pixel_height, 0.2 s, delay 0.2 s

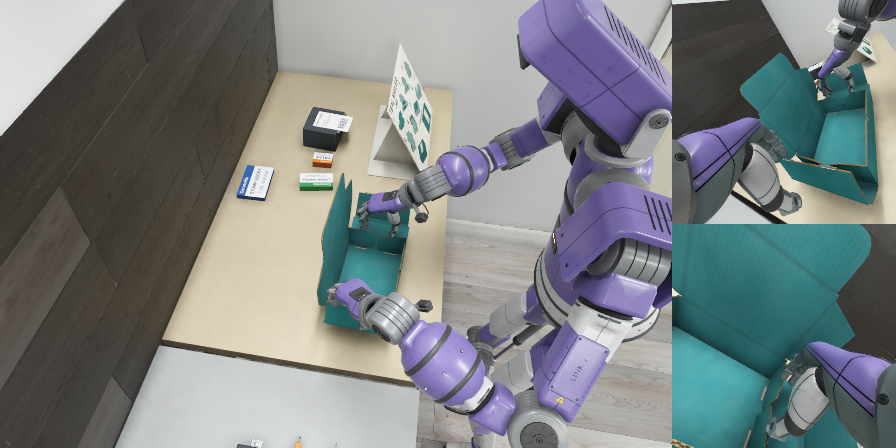R 126 1060 894, -4 100 1, -95 -4 31, 57, tips 15 11 125, 21 83 126, 4 83 125, -12 84 122. L 52 975 591, -9 99 12, 51 15 -84, 55, tips 15 -13 125, 21 -83 126, 4 -81 125, -12 -83 122. Base. Camera 1147, 1 76 65, 100 -1 0

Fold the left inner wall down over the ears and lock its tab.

R378230078501500499502t502498501i500499500m500500500r500500500 L351331124511474507484t501487498i500510499m500506499r500504500 B500500500
